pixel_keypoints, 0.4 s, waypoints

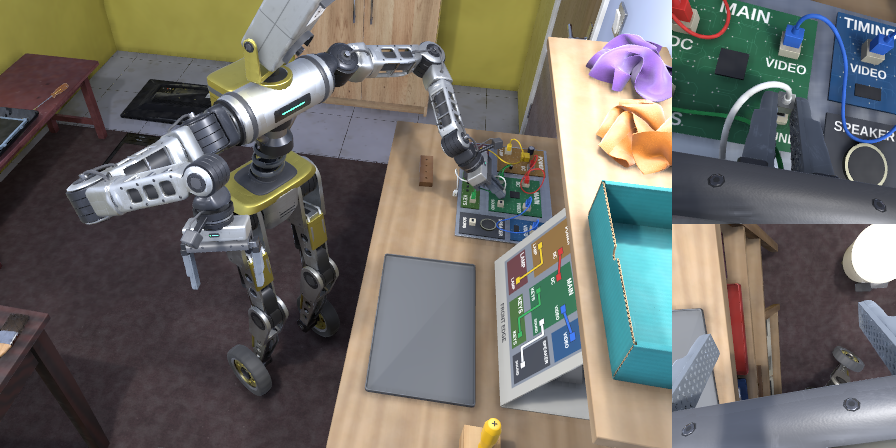R -200 103 1070, 8 89 46, -100 5 8, 110. L 467 -93 1658, 70 60 40, -20 69 -70, 12. Base. Camera 1167, 0 -71 -70

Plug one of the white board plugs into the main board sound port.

R380496500 L636414504661458506661451501 B500500500
